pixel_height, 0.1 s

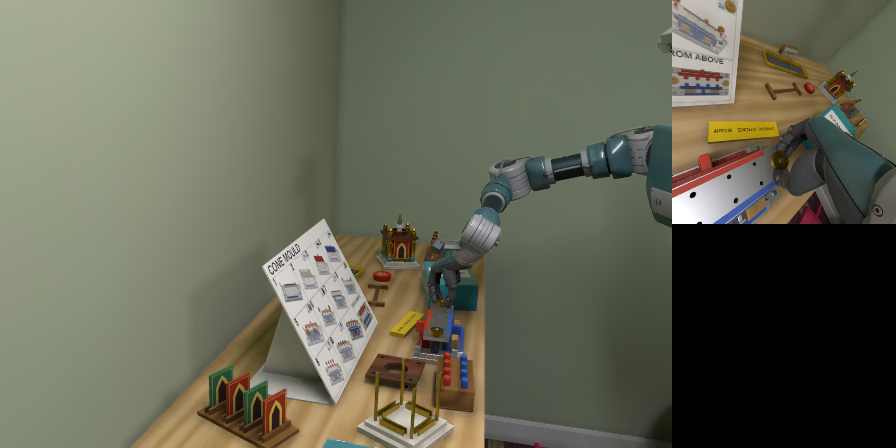R 281 536 1434, 0 100 0, -42 0 91, 24, tips 11 27 124, 25 66 125, 6 66 125, -10 43 56, -22 41 51. Base. Camera 617, 1 24 97, 100 -3 0

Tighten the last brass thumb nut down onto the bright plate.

R441299081500500500508t501495499i500506500m500506500r500499501l500499501
